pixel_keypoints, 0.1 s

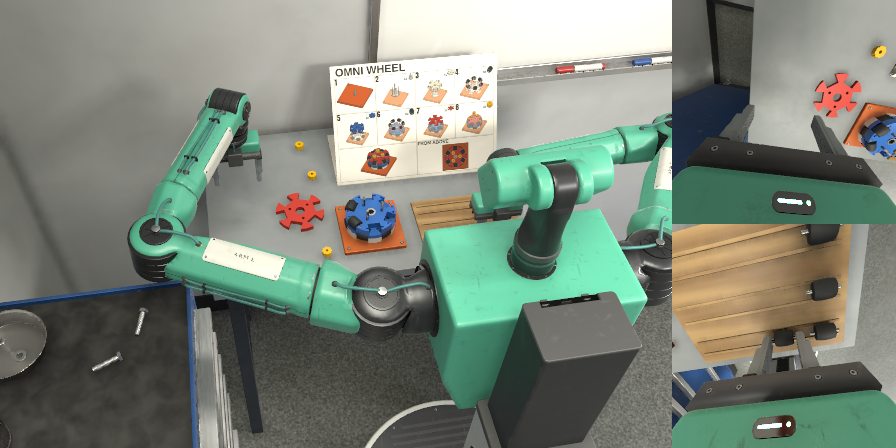R 364 17 1727, -1 65 76, 99 -11 11, 35. L -225 -107 1671, -1 65 76, 99 -12 12, 85. Base. Camera 1362, 1 -65 -76

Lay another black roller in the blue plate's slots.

R660459501 L397371500 B500500500
